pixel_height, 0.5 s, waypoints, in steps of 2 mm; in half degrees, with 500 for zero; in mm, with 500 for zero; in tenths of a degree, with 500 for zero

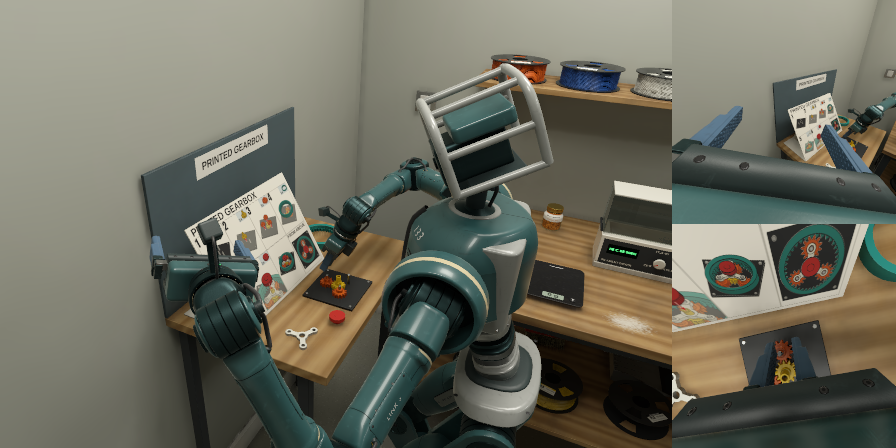R -6 763 1196, -36 91 18, 44 -1 90, 23. L -193 381 635, -39 7 92, 90 24 36, 110. Base. Camera 1653, 1 47 88, 100 -3 0

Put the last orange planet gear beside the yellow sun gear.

R325227452504518505521 L198246636 B500500500
